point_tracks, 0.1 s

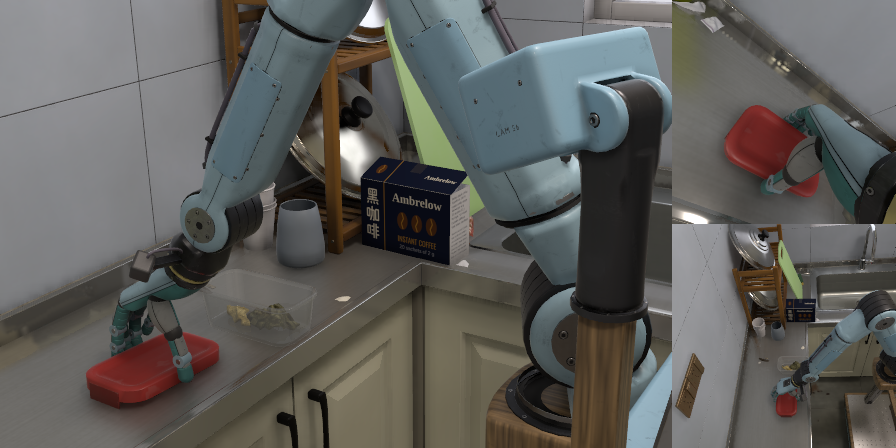R -231 171 1188, 0 96 30, -82 -17 54, 95, tips 15 -10 123, 21 100 125, 4 100 125, -12 100 121, -28 97 106. Camera 582, -3 -94 -34
0: (144.6, 269.8, 1.153)
1: (184.3, 371.5, 1.157)
2: (118.3, 348.9, 1.219)
3: (0.015, -0.010, 0.123)
4: (0.021, 0.100, 0.125)
5: (0.004, 0.100, 0.125)
6: (-0.012, 0.100, 0.121)
7: (-0.028, 0.097, 0.106)

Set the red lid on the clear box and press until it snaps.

0: (144.6, 269.7, 1.153)
1: (180.1, 370.0, 1.161)
2: (122.0, 350.1, 1.216)
3: (0.015, 0.003, 0.126)
4: (0.021, 0.093, 0.127)
5: (0.004, 0.097, 0.126)
6: (-0.012, 0.098, 0.122)
7: (-0.028, 0.096, 0.106)
